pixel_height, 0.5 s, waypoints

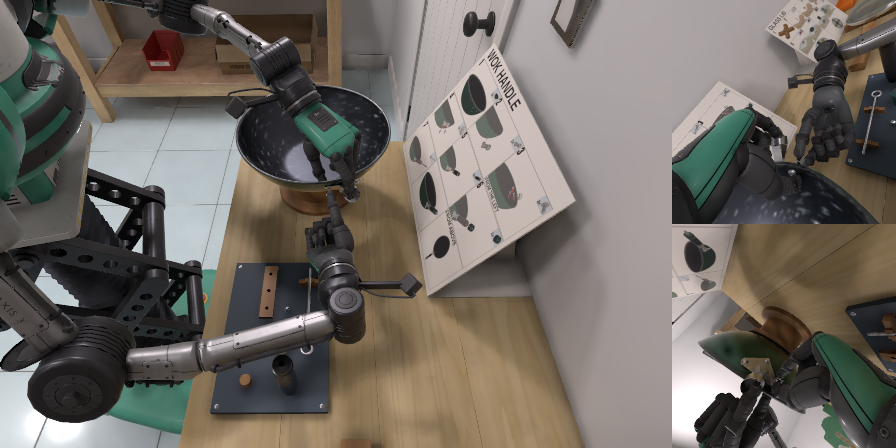R -14 516 460, -18 -43 89, -5 90 42, 0, tips 16 36 124, 16 57 126, 6 44 66, -10 42 59, -21 41 54. L -4 492 473, 16 97 -16, -70 23 68, 32, tips 14 -13 124, 15 -76 125, 6 -45 63, -10 -43 56, -22 -41 51. Base. Camera 646, -1 78 62, 100 1 0

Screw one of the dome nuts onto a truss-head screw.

R329199132t500505499i500495498m500500500r500500500l501499500 L336186154500500500485t500480497i502514498m500500501r500500500l501500501 B500500500
